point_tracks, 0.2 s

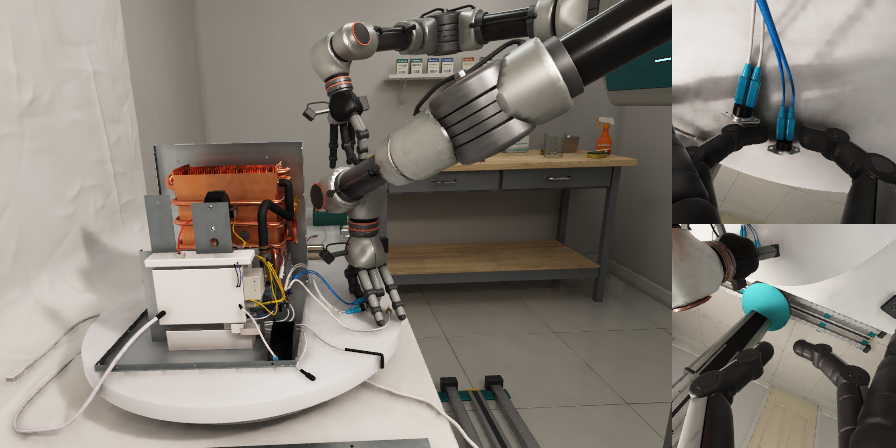R 50 -148 989, 27 96 2, -36 8 93, 18, tips 0 -19 145, 23 100 131, 0 17 147, -23 100 131. L 58 161 907, 3 97 25, -43 -22 88, 24, tips 0 22 129, 23 -103 129, 0 -20 130, -23 -103 129. Base. Camera 475, -3 -97 -26
0: (343.0, 104.1, 0.986)
1: (360.9, 154.4, 0.971)
2: (354.1, 158.2, 1.006)
3: (0.000, -0.019, 0.145)
4: (0.023, 0.100, 0.131)
5: (0.000, 0.017, 0.147)
6: (-0.023, 0.100, 0.131)
10: (362.6, 245.6, 0.876)
11: (358.1, 297.7, 0.926)
12: (368.5, 305.8, 0.888)
13: (0.000, 0.022, 0.129)
14: (0.023, -0.103, 0.129)
15: (0.000, -0.020, 0.130)
16: (-0.023, -0.103, 0.129)
base: (0.000, 0.000, 0.000)

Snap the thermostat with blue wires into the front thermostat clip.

0: (342.9, 104.2, 0.986)
1: (360.9, 154.5, 0.971)
2: (354.0, 158.3, 1.006)
4: (0.023, 0.103, 0.129)
6: (-0.023, 0.103, 0.129)
10: (363.0, 246.2, 0.876)
11: (358.9, 298.7, 0.924)
12: (368.3, 306.0, 0.889)
13: (0.000, 0.019, 0.129)
15: (0.000, -0.017, 0.130)
